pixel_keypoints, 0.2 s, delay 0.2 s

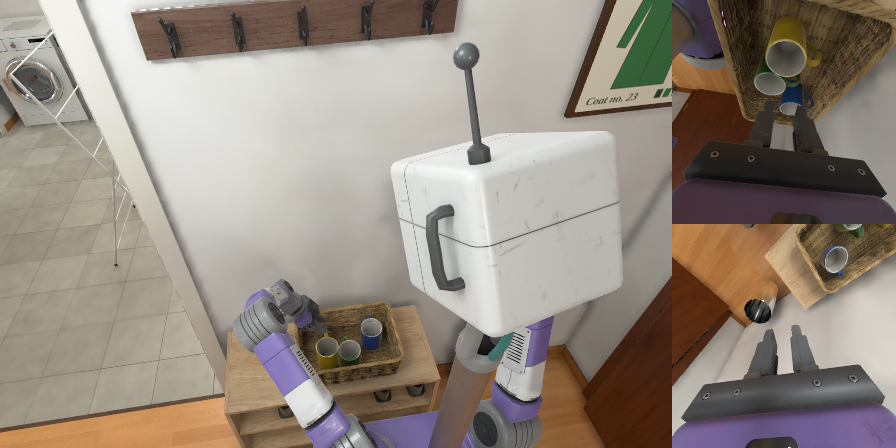R 277 118 1224, 17 64 75, -93 -15 34, 23. L -49 332 1388, 52 57 64, -16 -67 72, 29. Camera 1417, -4 -73 -68

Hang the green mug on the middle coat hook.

L465647506486662504487681504
